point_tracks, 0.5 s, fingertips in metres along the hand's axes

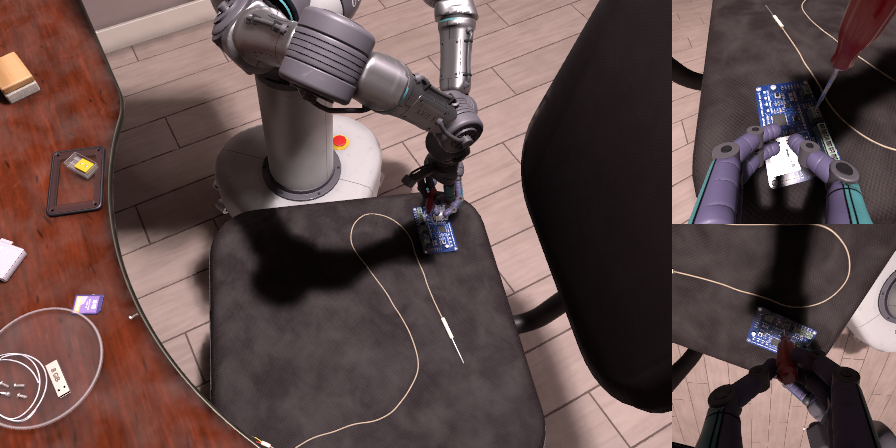R 154 -44 905, 0 53 85, -60 -68 42, 6, tips 0 -8 95, 8 10 96, -8 8 96. L 183 -23 997, -10 99 13, -99 -11 8, 5, tips 0 8 96, 8 -8 96, -8 -7 97. Camera 1344, 0 -53 -85
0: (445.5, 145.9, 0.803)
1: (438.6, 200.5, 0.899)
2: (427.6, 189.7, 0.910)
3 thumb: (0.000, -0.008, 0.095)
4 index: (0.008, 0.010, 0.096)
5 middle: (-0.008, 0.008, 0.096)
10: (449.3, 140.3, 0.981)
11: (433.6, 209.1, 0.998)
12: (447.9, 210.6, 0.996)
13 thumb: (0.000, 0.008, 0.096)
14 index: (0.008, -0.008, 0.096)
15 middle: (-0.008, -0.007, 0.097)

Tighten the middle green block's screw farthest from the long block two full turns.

0: (444.7, 148.4, 0.803)
1: (430.3, 202.1, 0.899)
2: (433.6, 192.3, 0.909)
3 thumb: (0.000, 0.010, 0.084)
4 index: (0.008, -0.009, 0.086)
5 middle: (-0.008, -0.003, 0.091)
10: (449.1, 141.2, 0.983)
11: (432.7, 209.7, 1.000)
12: (448.0, 211.4, 0.998)
15 middle: (-0.008, -0.010, 0.099)
